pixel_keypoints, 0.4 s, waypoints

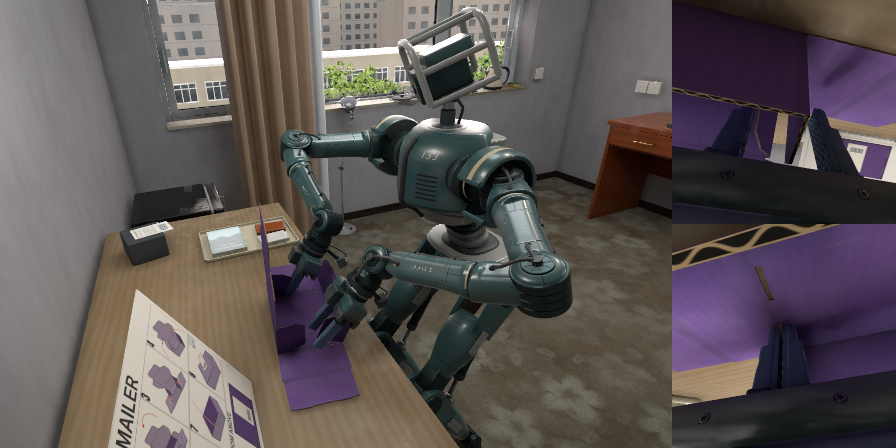R -120 171 1080, -48 84 27, 23 41 -88, 1. L -40 235 886, -63 75 20, 22 42 -88, 50. Base. Camera 1437, -4 -90 -43

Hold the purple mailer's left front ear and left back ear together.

R474548507454601505454606511 L495617497462686511459667483 B500500500
